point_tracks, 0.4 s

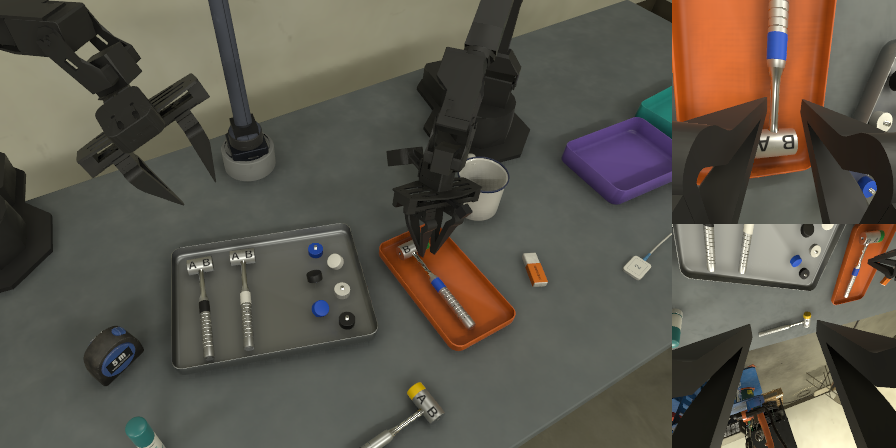R -167 -45 622, 46 70 54, 80 -60 10, 44. L 144 37 843, -12 89 45, -83 16 -54, 23. Camera 717, 0 -65 -76
0: (123.3, 99.8, 0.557)
1: (169.8, 201.2, 0.619)
2: (215.1, 168.8, 0.625)
10: (442.0, 176.1, 0.789)
11: (415.6, 248.6, 0.831)
12: (435.7, 243.7, 0.855)

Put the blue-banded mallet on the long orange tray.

0: (123.3, 99.6, 0.556)
1: (169.8, 201.0, 0.619)
2: (215.2, 168.6, 0.625)
10: (454.1, 125.4, 0.754)
11: (425.9, 203.9, 0.796)
12: (446.5, 200.1, 0.819)
